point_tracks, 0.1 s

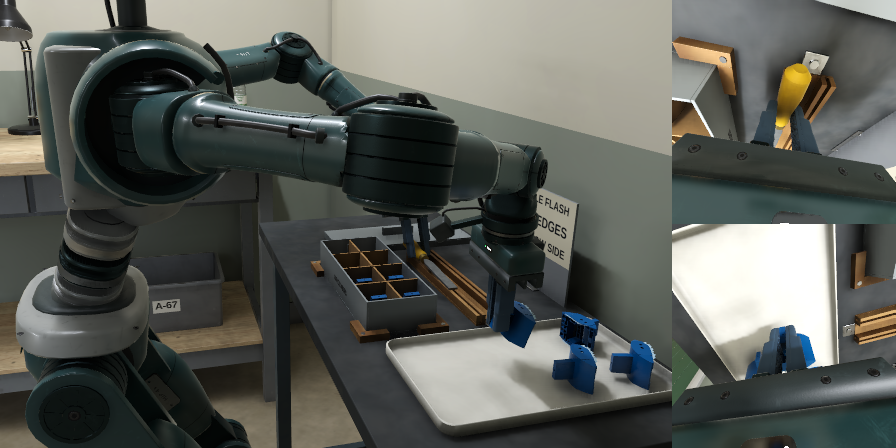R 215 126 850, 0 92 39, -24 -37 90, 7. L 159 52 1235, 14 99 -5, 97 -13 23, 18. Base. Camera 451, 1 -95 -30
0: (506.2, 235.4, 0.804)
1: (501.9, 323.3, 0.838)
2: (492.5, 313.1, 0.862)
10: (408.3, 188.4, 1.241)
11: (426.7, 248.4, 1.239)
12: (408.1, 251.1, 1.230)
base: (0.000, 0.000, 0.000)

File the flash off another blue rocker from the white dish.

0: (513.6, 225.9, 0.850)
1: (485.2, 304.1, 0.893)
2: (482.9, 296.4, 0.911)
10: (408.2, 190.8, 1.243)
11: (421.9, 251.4, 1.239)
12: (412.2, 252.8, 1.235)
